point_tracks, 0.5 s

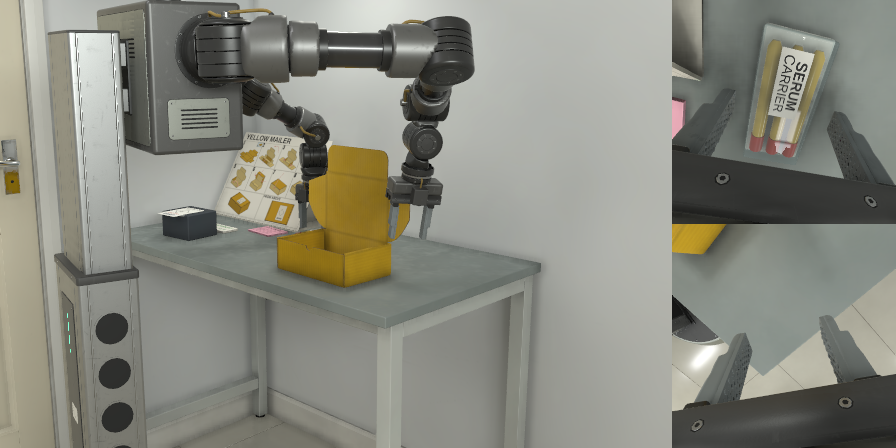R 156 19 1723, -12 94 33, 97 3 25, 60. L -65 6 2323, 0 98 20, 70 14 -70, 81. Base. Camera 525, 0 -98 -21
0: (415.0, 179.0, 1.683)
1: (389.1, 231.1, 1.713)
2: (424.0, 232.2, 1.733)
10: (312.5, 184.4, 2.299)
11: (324.8, 227.5, 2.288)
12: (301.3, 222.4, 2.359)
base: (0.000, 0.000, 0.000)

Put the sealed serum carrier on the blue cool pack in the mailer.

0: (415.0, 179.0, 1.683)
1: (389.1, 231.1, 1.713)
2: (424.1, 232.2, 1.733)
10: (312.5, 190.3, 2.301)
11: (323.8, 233.1, 2.294)
12: (302.3, 228.1, 2.359)
